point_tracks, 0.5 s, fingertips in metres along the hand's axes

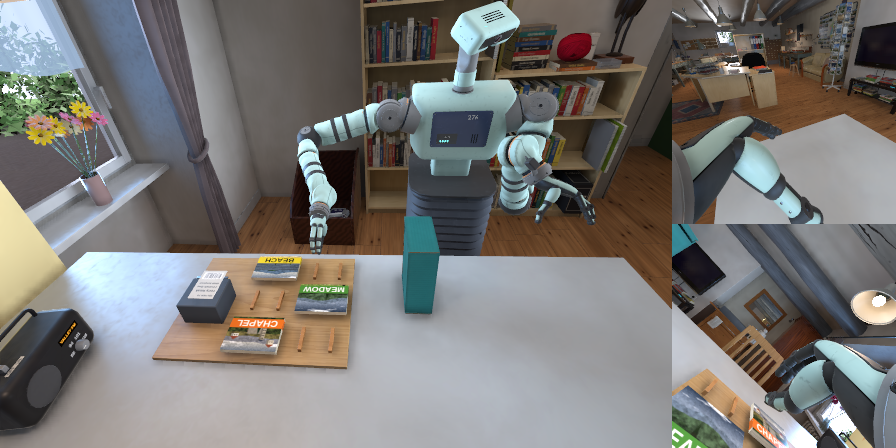R -51 74 913, -4 99 -15, -15 -15 -98, 23, tips 12 22 105, 18 57 105, 4 57 106. L 543 -5 760, -3 100 -8, -99 -2 15, 81, tips 13 18 99, 17 -94 102, 4 -98 100. Base. Camera 1494, -8 -82 -57
0: (319.1, 207.6, 0.931)
1: (318.5, 249.5, 0.934)
2: (315.5, 248.3, 0.893)
3 thumb: (0.012, 0.022, 0.105)
4 index: (0.018, 0.057, 0.105)
5 middle: (0.004, 0.057, 0.106)
10: (562.8, 170.9, 0.770)
11: (541.0, 220.4, 0.768)
12: (587.7, 221.1, 0.753)
13 thumb: (0.013, 0.018, 0.099)
14 index: (0.017, -0.094, 0.102)
15 middle: (0.004, -0.098, 0.100)
base: (0.000, 0.000, 0.000)

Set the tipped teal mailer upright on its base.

0: (318.5, 207.7, 0.932)
1: (318.0, 249.6, 0.935)
2: (315.0, 248.5, 0.893)
3 thumb: (0.013, 0.022, 0.105)
10: (561.8, 170.7, 0.770)
11: (540.2, 220.3, 0.768)
12: (586.9, 220.8, 0.753)
14 index: (0.018, -0.097, 0.100)
base: (-0.011, -0.134, 0.008)
